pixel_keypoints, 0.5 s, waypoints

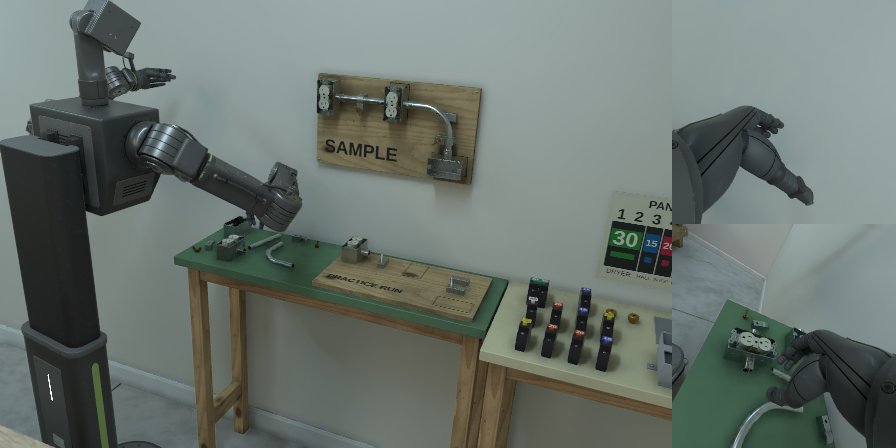R -246 0 1956, -9 95 31, -67 -29 69, 32, tips 13 17 104, 20 62 105, 5 62 105, -8 34 55, -18 33 50. L -520 -469 1982, 93 -5 37, 36 35 -86, 81, tips 13 10 103, 18 -89 104, 3 -89 105, -11 -90 102, -24 -88 86. Base. Camera 1717, 3 -93 -36

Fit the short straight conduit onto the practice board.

R423443500424501502417496499t500501500i500500500m500500500r500500500l500500500 L295274500337280500333273500 B602476572
